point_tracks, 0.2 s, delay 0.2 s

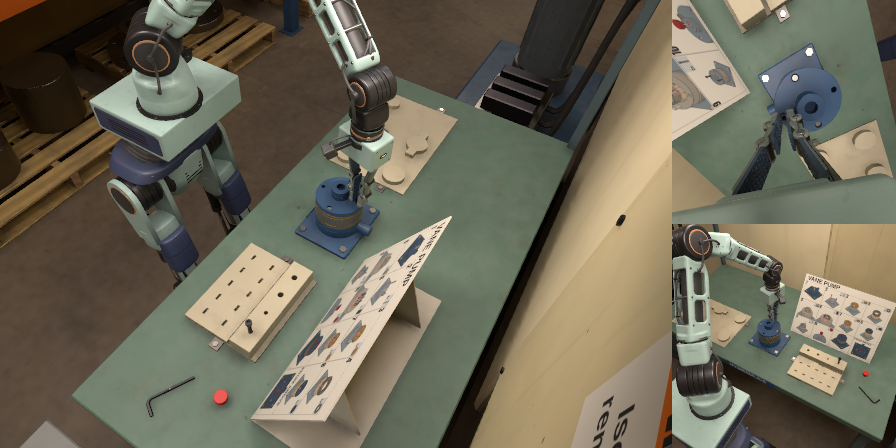R 50 -63 1075, -4 62 78, -70 -58 42, 10. Base. Camera 924, 4 -62 -78
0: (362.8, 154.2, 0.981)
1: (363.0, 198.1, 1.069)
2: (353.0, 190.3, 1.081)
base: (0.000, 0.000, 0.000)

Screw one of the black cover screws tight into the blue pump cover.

0: (362.7, 154.0, 0.981)
1: (359.2, 201.2, 1.062)
2: (356.7, 187.4, 1.087)
